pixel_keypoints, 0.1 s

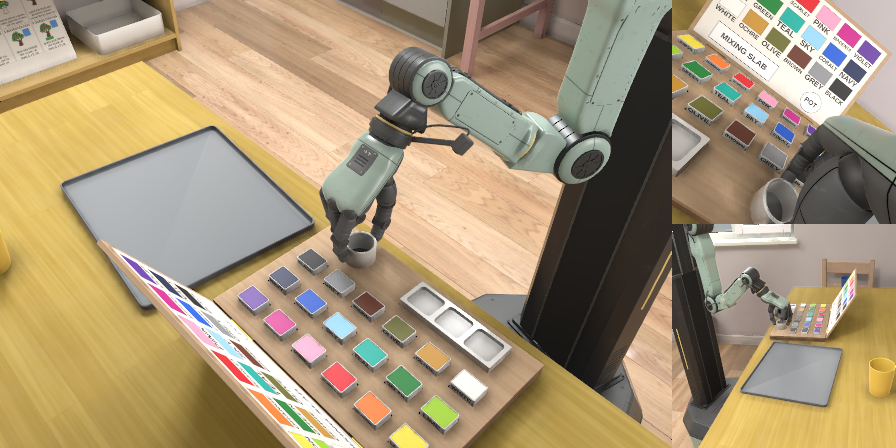R 37 28 974, 0 73 68, -75 45 -48, 30, tips 19 22 148, 19 89 150, 8 54 76, -14 51 67. Base. Camera 1607, 0 -73 -68

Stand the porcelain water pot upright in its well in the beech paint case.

R525435500536514501510538498t500495500i500506500m500499504r500499504
